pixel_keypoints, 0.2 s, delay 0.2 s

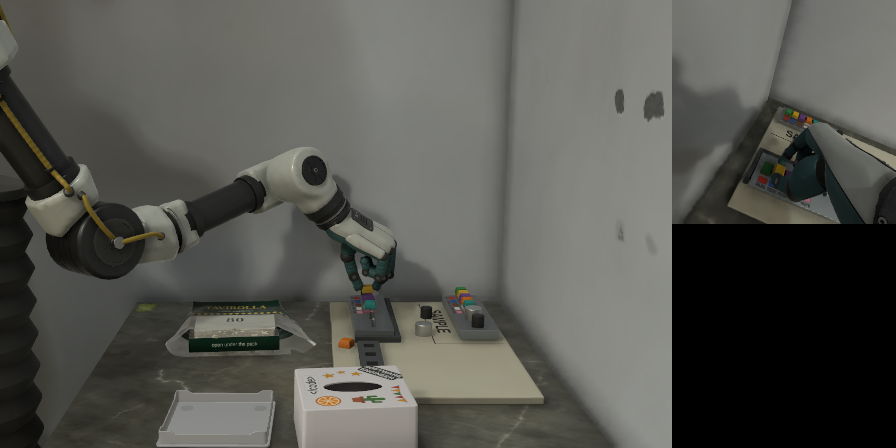R 51 92 1357, -1 87 49, 100 1 0, 5, tips 15 32 125, 16 59 125, 7 44 71, -10 40 63, -21 39 57. Camera 411, 1 -98 -19

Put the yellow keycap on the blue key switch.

R533494501524594501537594501t500502499i500498499m500500500r500500500l500500500
